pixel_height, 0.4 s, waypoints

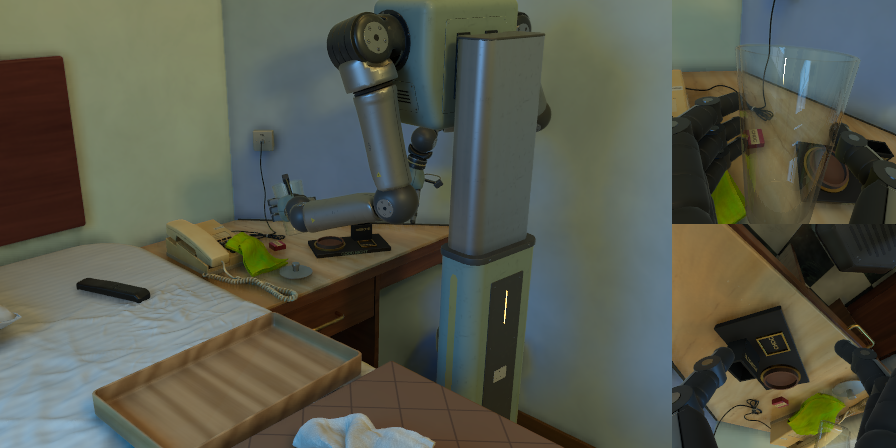R 194 676 1997, -27 96 -1, 2 0 -100, 92, tips 0 -56 145, 23 102 129, 0 54 147, -23 101 131. L -137 626 1915, -17 24 96, 96 -17 21, 75, tips 0 51 145, 23 -44 147, 0 -42 146, -23 -41 147. Base. Camera 809, 0 34 94, 100 1 0

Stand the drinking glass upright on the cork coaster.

R400210132500500500501t500500500i500500500m500500500r500502498 L322203158536513518485t500485499i500508500m500508499r500508499 B500500500
